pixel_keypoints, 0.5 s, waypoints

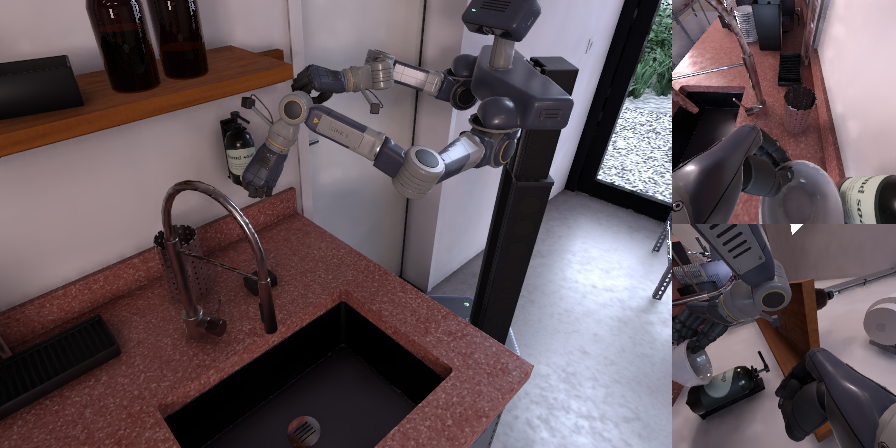R -106 -312 1128, -81 41 41, -52 -19 -84, 0, tips 21 44 80, 17 48 124, 6 44 74, -10 40 66, -22 39 60. L -206 -93 1082, -28 40 87, 44 -76 48, 0, tips 15 -40 124, 20 -54 125, 1 -51 124, -12 -47 121, -27 -50 109. Camera 1705, -2 -82 -57

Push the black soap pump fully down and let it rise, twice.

R467296498423319472421315469t500500500i500500500m500500500r500500500l500500501 L422405500418438500414447500t502469484i499521490m504512493r501501500l500499500
